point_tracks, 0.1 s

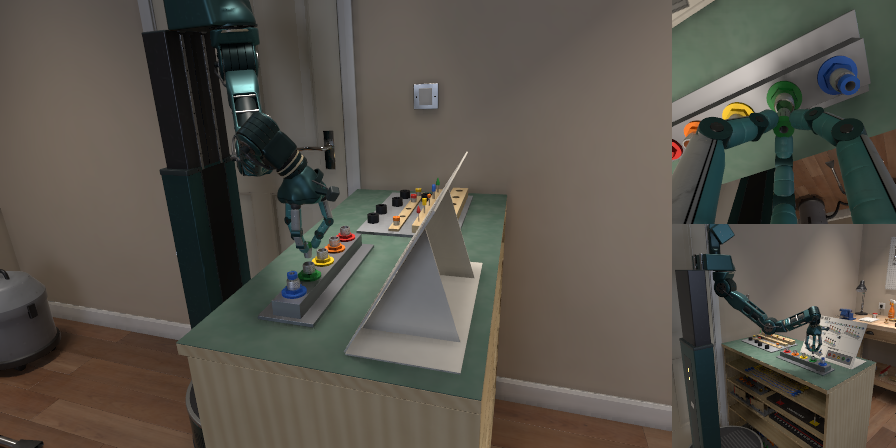R -60 39 964, 7 94 33, -97 14 -21, 14, tips 0 -15 152, 13 7 152, -14 8 152. Base. Camera 1332, -7 -94 -33
0: (300.5, 185.8, 0.924)
1: (313.8, 240.6, 0.967)
2: (297.8, 243.1, 0.960)
3: (0.000, -0.015, 0.152)
4: (0.013, 0.007, 0.152)
5: (-0.014, 0.008, 0.152)
base: (0.000, 0.000, 0.000)

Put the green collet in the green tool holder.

0: (300.8, 189.5, 0.926)
1: (310.9, 244.6, 0.968)
2: (301.3, 246.1, 0.964)
3: (0.000, 0.001, 0.143)
4: (-0.009, -0.005, 0.138)
5: (0.008, -0.005, 0.139)
